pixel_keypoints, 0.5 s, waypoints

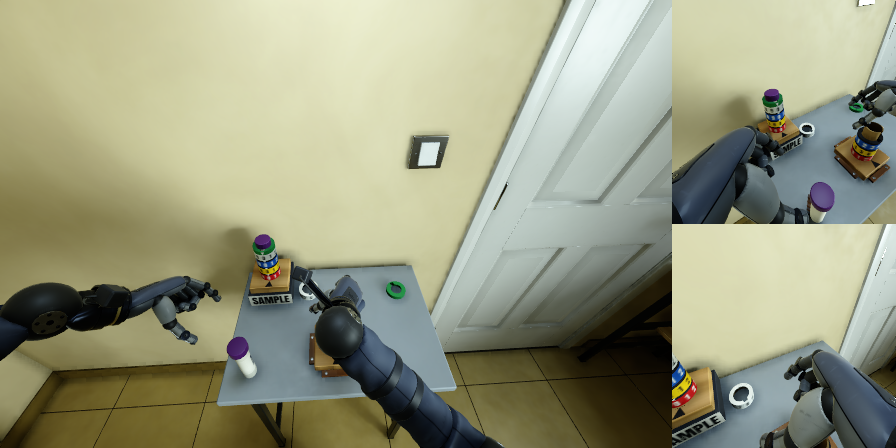R -21 170 609, -44 36 82, 66 -49 57, 50, tips 15 2 124, 15 91 126, 6 43 74, -10 41 66, -22 39 59. L -263 183 511, 50 71 50, -15 63 -76, 51, tips 15 -2 125, 15 -92 126, 6 -44 74, -10 -40 66, -22 -39 60. Base. Camera 685, 0 -76 -64

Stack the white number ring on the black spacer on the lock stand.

R504556635474601583486567600t500501500i500500500m500500500l500500500 L317581500357663495378611504t500500500i500500500m500500500r500500500l500500500 B500500500
